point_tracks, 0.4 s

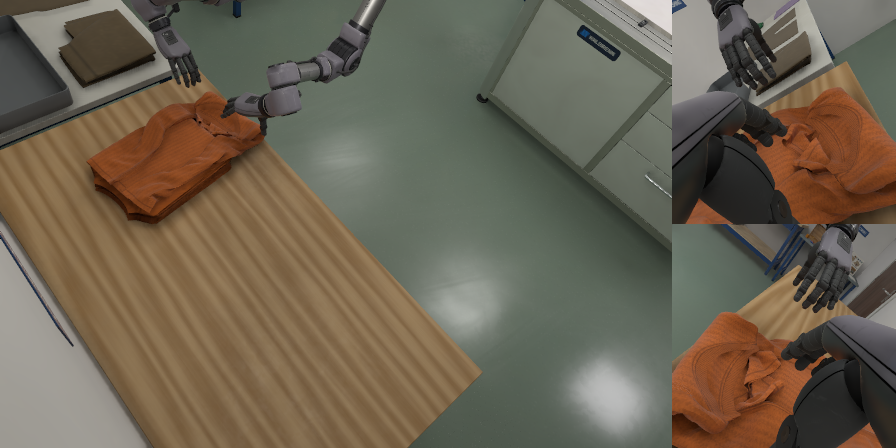R -472 -475 1630, -6 62 79, 71 58 -40, 96, tips 15 -12 123, 26 106 124, 5 107 125, -16 107 121, -40 102 103. L -261 -309 1563, -28 45 85, 80 60 -6, 96, tips 15 12 123, 26 -105 124, 5 -106 125, -16 -107 121, -40 -101 104. Base. Camera 1362, 16 -53 -84
0: (176.4, 35.8, 1.536)
1: (172.4, 61.8, 1.653)
2: (194.5, 79.1, 1.607)
3: (0.015, -0.012, 0.123)
4: (0.026, 0.106, 0.124)
5: (0.005, 0.107, 0.125)
6: (-0.016, 0.107, 0.121)
7: (-0.040, 0.102, 0.103)
10: (253.2, 92.8, 1.461)
11: (262.7, 130.9, 1.560)
12: (232.2, 107.9, 1.567)
13: (0.015, 0.012, 0.123)
14: (0.026, -0.105, 0.124)
15: (0.005, -0.106, 0.125)
16: (-0.016, -0.107, 0.121)
17: (-0.040, -0.101, 0.104)
base: (0.000, 0.000, 0.000)

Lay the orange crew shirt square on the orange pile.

0: (176.3, 35.7, 1.546)
1: (173.8, 63.3, 1.663)
2: (194.6, 79.0, 1.612)
3: (0.015, -0.005, 0.125)
4: (0.025, 0.099, 0.126)
5: (0.005, 0.103, 0.125)
6: (-0.016, 0.102, 0.122)
7: (-0.039, 0.100, 0.104)
10: (256.2, 94.9, 1.468)
11: (263.6, 132.0, 1.570)
12: (233.1, 108.2, 1.570)
13: (0.015, 0.009, 0.124)
14: (0.025, -0.099, 0.125)
15: (0.005, -0.103, 0.125)
16: (-0.016, -0.102, 0.122)
17: (-0.039, -0.099, 0.105)
